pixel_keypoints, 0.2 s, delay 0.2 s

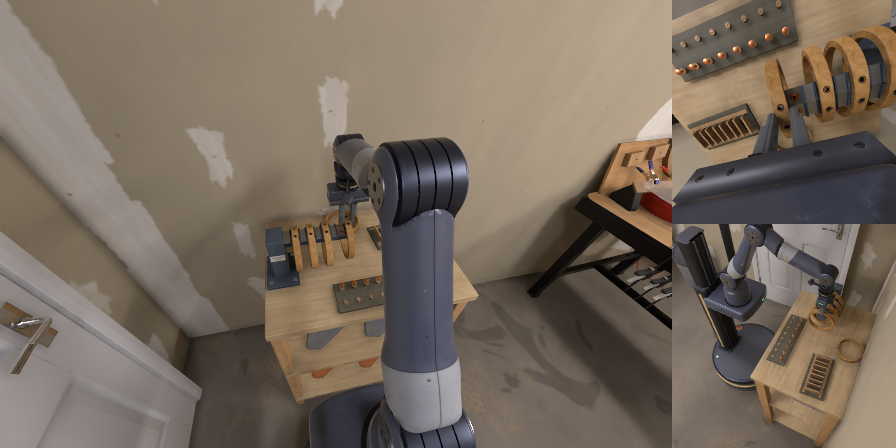R 34 -18 760, 0 73 69, -98 14 -15, 19. Base. Head -10 43. Camera 711, 0 -73 -68

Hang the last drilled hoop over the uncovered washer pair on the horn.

R504446503506493501500495505 B500500500
